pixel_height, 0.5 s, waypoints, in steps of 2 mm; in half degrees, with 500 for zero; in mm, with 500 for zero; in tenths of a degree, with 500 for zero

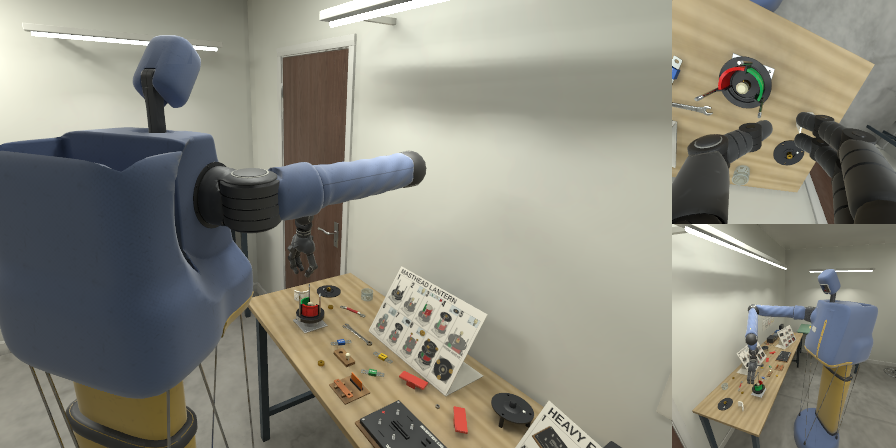R -117 717 1490, -2 99 16, -75 -12 65, 29, tips 0 -27 177, 15 25 178, -15 25 178. Base. Camera 1780, 1 32 95, 100 -3 0

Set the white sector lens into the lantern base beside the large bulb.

R305272504499566506501t500500500i500500500m500500500 B500500500
